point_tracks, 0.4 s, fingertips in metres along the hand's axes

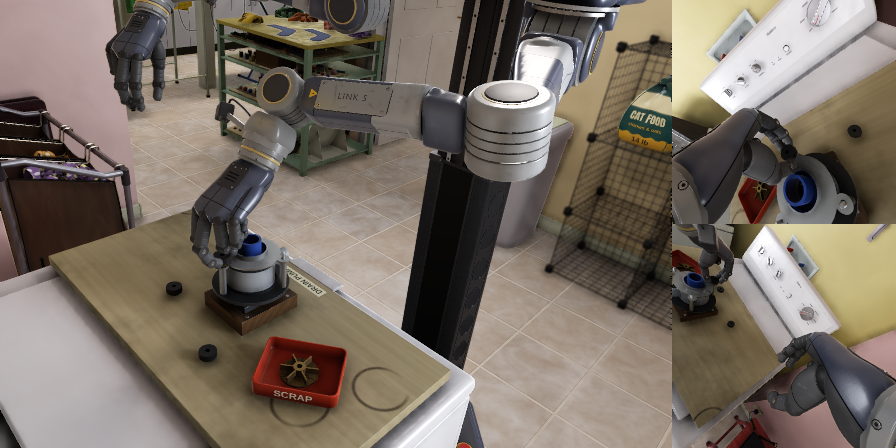R -332 -222 935, -7 87 49, -30 45 -84, 46, tips 15 17 124, 23 77 125, 6 77 125, -10 40 66, -22 39 59. L -162 41 761, -7 87 49, 62 -35 70, 19, tips 16 -30 124, 23 -64 125, 6 -63 125, -10 -40 63, -21 -39 57. Base. Camera 567, 7 -87 -49
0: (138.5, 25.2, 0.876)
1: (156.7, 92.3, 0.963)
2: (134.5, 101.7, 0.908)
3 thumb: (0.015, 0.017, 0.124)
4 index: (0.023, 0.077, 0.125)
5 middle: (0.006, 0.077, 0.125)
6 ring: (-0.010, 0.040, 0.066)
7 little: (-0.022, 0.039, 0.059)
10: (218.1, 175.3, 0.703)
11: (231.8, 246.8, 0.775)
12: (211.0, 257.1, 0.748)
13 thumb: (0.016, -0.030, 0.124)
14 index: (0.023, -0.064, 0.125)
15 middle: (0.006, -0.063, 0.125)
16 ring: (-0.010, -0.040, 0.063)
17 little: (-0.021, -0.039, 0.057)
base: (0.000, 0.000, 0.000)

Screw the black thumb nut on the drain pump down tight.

0: (138.1, 25.3, 0.877)
1: (156.5, 92.4, 0.963)
2: (134.2, 101.9, 0.908)
3 thumb: (0.015, 0.016, 0.124)
5 middle: (0.006, 0.078, 0.125)
7 little: (-0.021, 0.039, 0.059)
10: (218.6, 175.5, 0.702)
11: (229.8, 251.8, 0.763)
12: (213.5, 252.1, 0.759)
13 thumb: (0.015, -0.039, 0.121)
14 index: (0.023, -0.057, 0.123)
15 middle: (0.006, -0.058, 0.123)
16 ring: (-0.010, -0.040, 0.059)
17 little: (-0.021, -0.039, 0.055)
